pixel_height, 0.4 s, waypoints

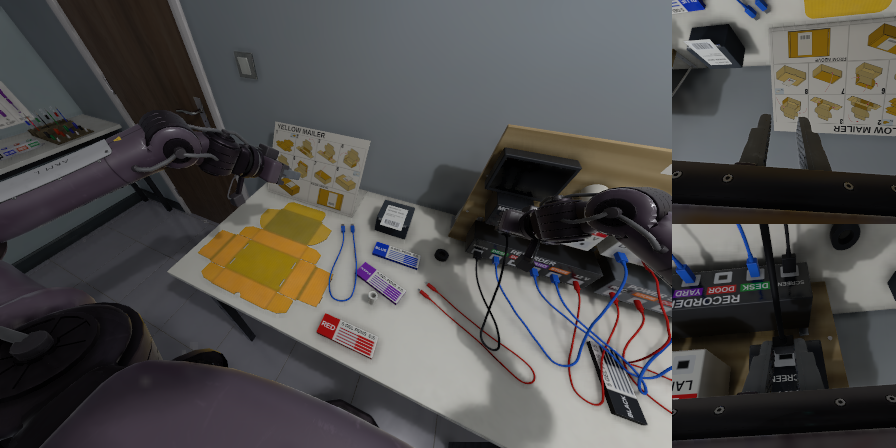R 457 447 402, 26 77 58, -91 0 42, 19. L -120 345 517, 50 62 61, -78 0 63, 25. Base. Head 24 46. Camera 659, 0 72 69, 100 0 0

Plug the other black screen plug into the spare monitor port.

R508231210509500496481 L290172313500500501500 B500500500
